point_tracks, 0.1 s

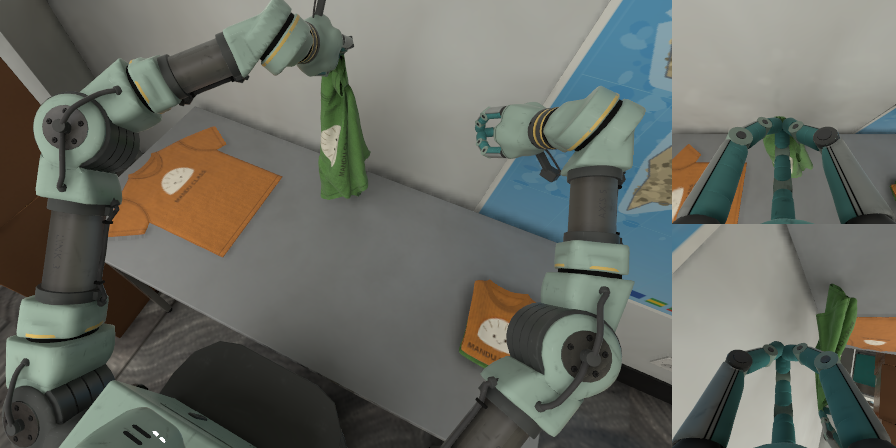R 287 -175 666, -19 -21 96, -97 17 -16, 0, tips 0 -8 148, 3 3 145, -9 4 148. L 1 -334 667, 34 -36 87, 91 -10 -40, 0, tips 0 7 148, 7 -6 148, -6 -6 148. Base. Camera 888, 3 -53 -85
0: (528.9, 129.2, 0.551)
1: (488.2, 131.4, 0.667)
2: (478.8, 132.7, 0.664)
3: (0.000, -0.008, 0.148)
4: (0.003, 0.003, 0.145)
5: (-0.009, 0.004, 0.148)
10: (310.0, 44.1, 0.563)
11: (340.2, 48.4, 0.663)
12: (330.5, 51.6, 0.671)
13: (0.000, 0.007, 0.148)
14: (0.007, -0.006, 0.148)
15: (-0.006, -0.006, 0.148)
base: (0.000, 0.000, 0.000)

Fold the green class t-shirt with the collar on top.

0: (534.1, 119.7, 0.541)
1: (493.0, 120.6, 0.657)
2: (483.3, 122.1, 0.654)
3: (0.000, -0.004, 0.145)
5: (-0.002, 0.000, 0.144)
10: (311.2, 33.4, 0.555)
11: (350.5, 33.5, 0.645)
12: (324.3, 42.6, 0.668)
13: (0.000, -0.021, 0.130)
14: (-0.023, 0.013, 0.122)
15: (0.026, 0.015, 0.121)
